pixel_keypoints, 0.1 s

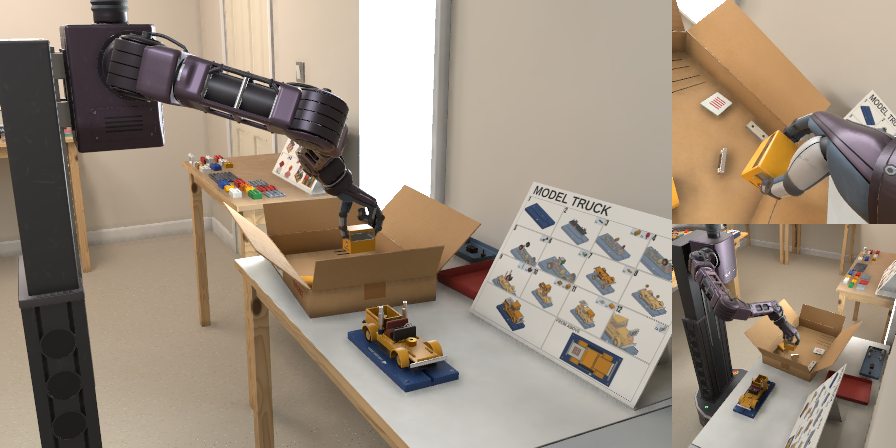R 50 16 1452, 1 96 29, 93 -11 34, 52, tips 13 6 105, 20 71 106, 6 71 105, -8 35 48, -18 34 44. Base. Camera 575, -1 -96 -28

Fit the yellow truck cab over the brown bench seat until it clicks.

R528416462516503464540498462t502515499i499493500m500493499r499501499l500501499 B500500500
